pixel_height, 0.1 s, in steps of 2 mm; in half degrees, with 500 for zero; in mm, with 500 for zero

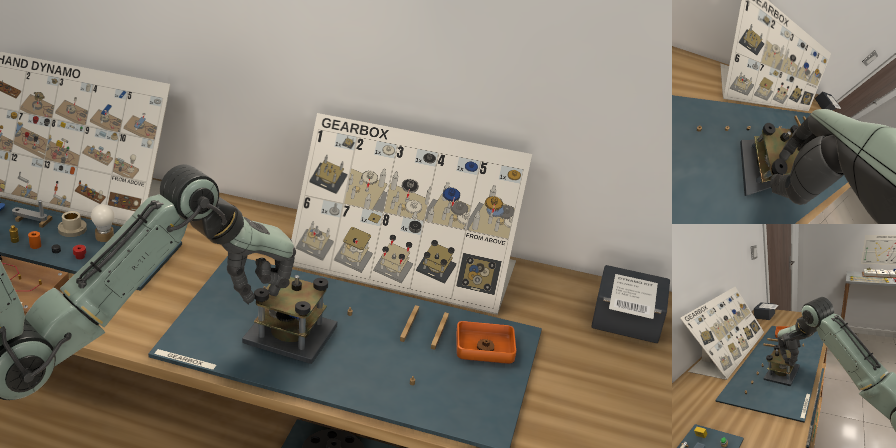R -83 963 1326, 1 100 0, 89 -1 46, 13, tips 19 34 148, 21 80 150, 8 53 77, -13 50 69. Camera 1944, 2 53 85, 100 -4 0

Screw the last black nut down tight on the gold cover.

R260289491501465500502t500499500i499501500m500500505r500499505
